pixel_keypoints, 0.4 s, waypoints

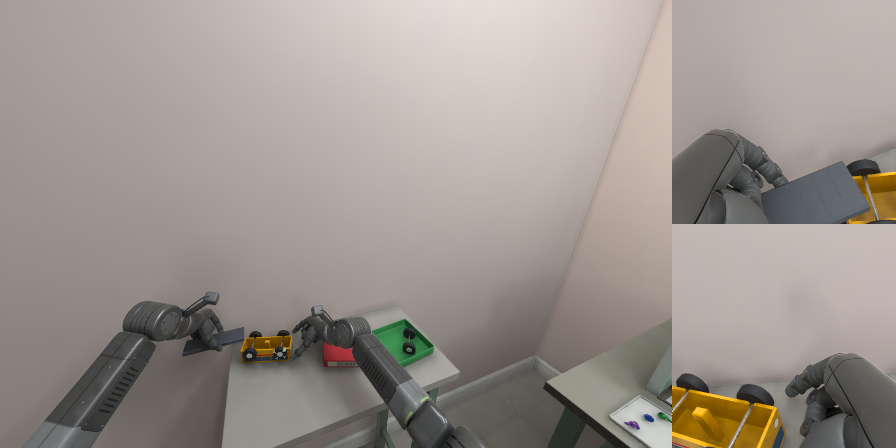R -124 359 681, -74 66 12, -12 -30 95, 58, tips 16 -3 124, 15 97 126, 6 43 72, -10 40 63, -22 40 57. L -324 321 624, 34 85 41, 37 28 -88, 25, tips 14 -20 124, 15 -75 126, 6 -45 62, -10 -43 56, -22 -41 51. Base. Camera 1392, 1 -95 -30

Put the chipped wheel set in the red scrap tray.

R476616467451676469453643484t500500500i500500500m500500501r500500503l501499503 L358626500384676511384664490t501486497i501513498m500500500r500500500l501501500
